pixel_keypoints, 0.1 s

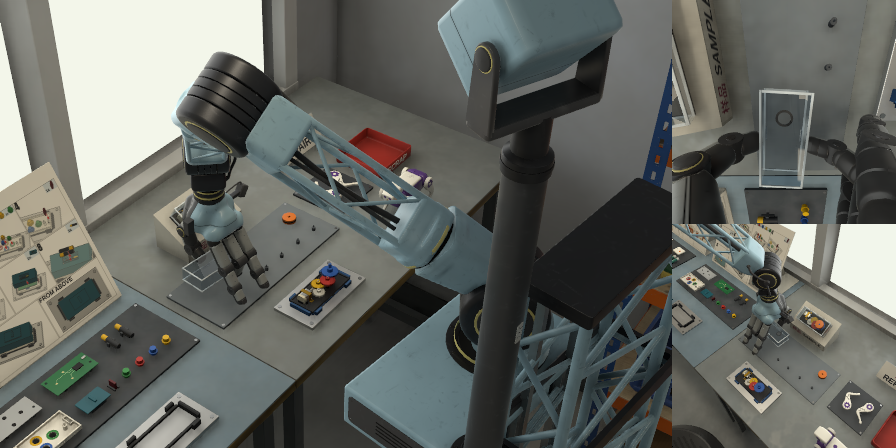R -243 83 2098, -2 77 63, 77 42 -49, 50, tips 0 -39 164, 30 105 172, 0 35 162, -30 102 174. Camera 2237, 1 -78 -63

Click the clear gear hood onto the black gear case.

R397486493389547491410565495t500510497i500504498m500486495r500505497
